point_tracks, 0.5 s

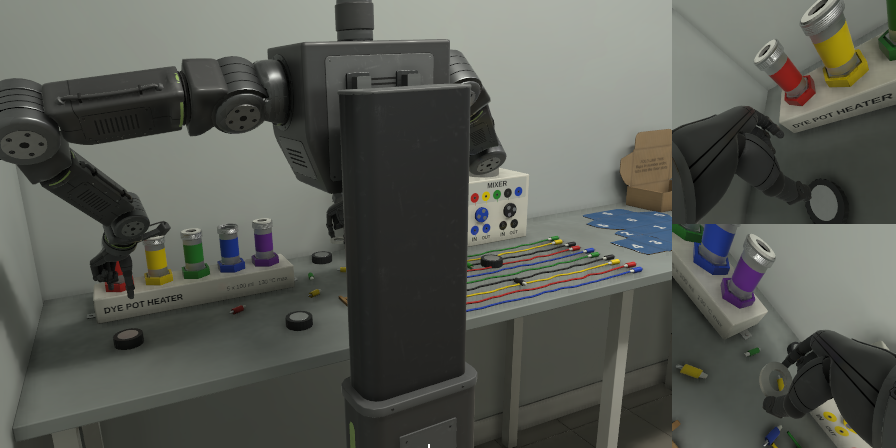R 8 36 1383, 5 96 27, -59 -19 79, 26, tips 12 13 104, 12 66 105, 5 37 53, -8 35 47, -18 34 43. L -452 137 1164, 4 96 27, 76 14 -63, 45, tips 12 0 104, 12 -79 105, 5 -37 63, -8 -34 56, -18 -33 50. Base. Camera 528, -4 -96 -27
0: (335.8, 190.2, 1.351)
1: (343.9, 239.2, 1.365)
2: (332.9, 235.4, 1.402)
3: (0.012, 0.013, 0.104)
4: (0.012, 0.066, 0.105)
5: (0.005, 0.037, 0.053)
6: (-0.008, 0.035, 0.047)
7: (-0.018, 0.034, 0.043)
10: (110.8, 233.4, 1.132)
11: (127.7, 291.6, 1.143)
12: (111.4, 284.9, 1.184)
13: (0.012, 0.000, 0.104)
14: (0.012, -0.079, 0.105)
15: (0.005, -0.037, 0.063)
16: (-0.008, -0.034, 0.056)
17: (-0.018, -0.033, 0.050)
base: (0.000, 0.000, 0.000)

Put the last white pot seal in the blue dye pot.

0: (287.5, 161.1, 1.362)
1: (295.1, 209.3, 1.384)
2: (286.0, 207.7, 1.404)
3: (0.013, 0.025, 0.103)
4: (0.014, 0.053, 0.103)
5: (0.005, 0.038, 0.052)
7: (-0.018, 0.035, 0.043)
10: (116.2, 267.4, 1.110)
11: (134.0, 326.1, 1.123)
12: (116.1, 318.6, 1.162)
14: (0.013, -0.078, 0.105)
17: (-0.017, -0.033, 0.051)
